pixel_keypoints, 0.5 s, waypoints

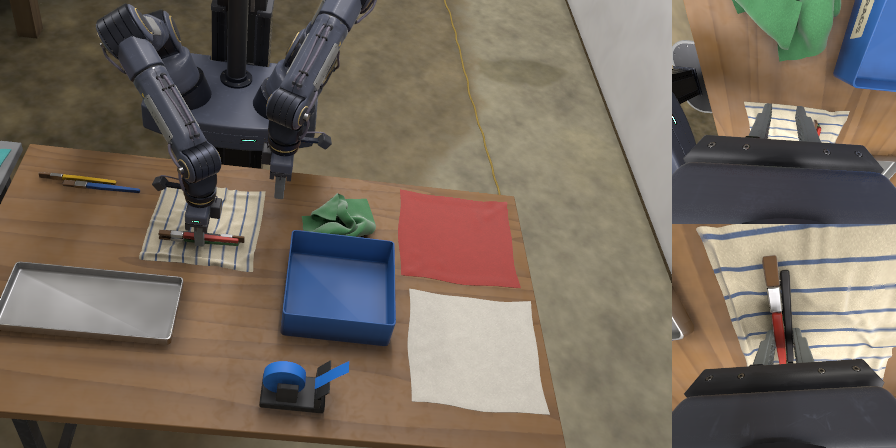R -306 26 1617, -12 68 72, 4 -72 69, 24. L -127 -84 1622, -12 68 73, -3 73 -68, 34. Base. Camera 1248, 12 -68 -73

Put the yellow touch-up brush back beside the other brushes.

R364460500362531497367502503 L447384500442458499444430501 B500500500
